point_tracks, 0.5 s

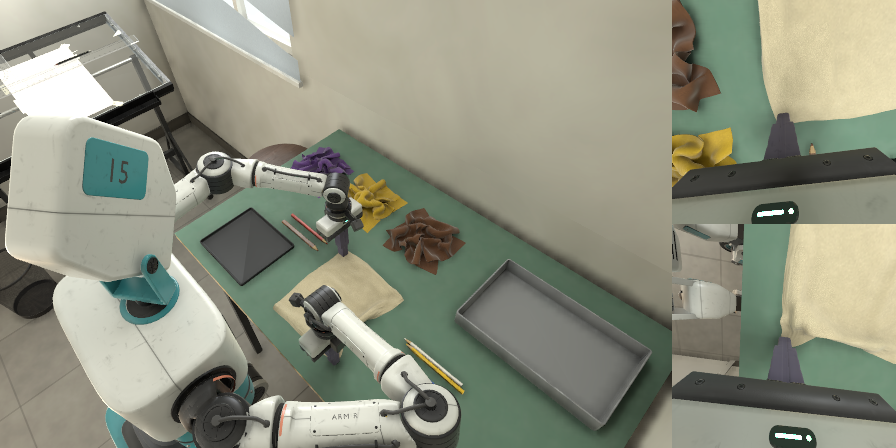R -6 328 1052, 8 65 76, 73 -56 40, 0. L 21 79 1263, 8 65 76, -73 55 -40, 0. Base. Camera 1025, -7 -65 -76
0: (328.1, 335.0, 0.961)
1: (329.5, 359.9, 1.048)
2: (335.5, 354.3, 1.056)
10: (339.3, 223.4, 1.172)
11: (339.6, 251.8, 1.259)
12: (344.5, 247.9, 1.267)
base: (0.000, 0.000, 0.000)

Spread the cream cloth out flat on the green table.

0: (327.1, 339.4, 0.957)
1: (328.5, 364.1, 1.044)
2: (334.7, 358.4, 1.052)
10: (339.3, 223.5, 1.173)
11: (339.7, 252.0, 1.260)
12: (344.6, 248.0, 1.268)
